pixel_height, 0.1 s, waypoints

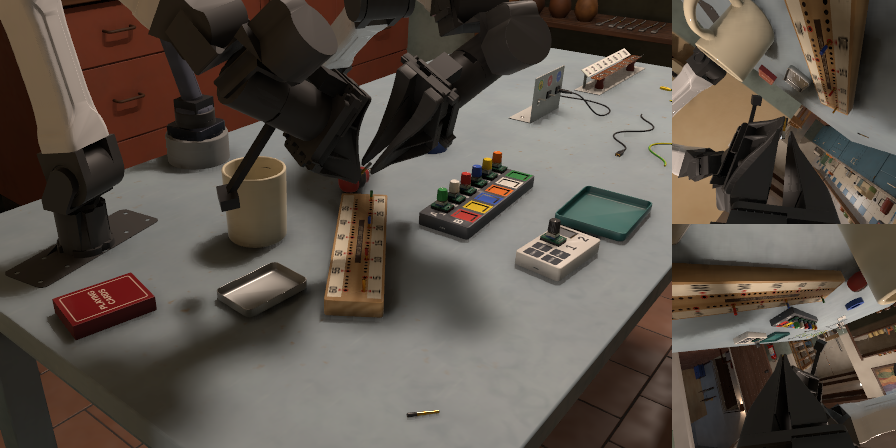R 17 328 750, 72 53 44, -42 -17 89, 2. L 44 316 762, -75 39 -53, 66 44 -61, 13. Camera 441, 0 46 89, 100 0 0

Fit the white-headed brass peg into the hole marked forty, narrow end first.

R350175112500500500499 L372162123500500500487
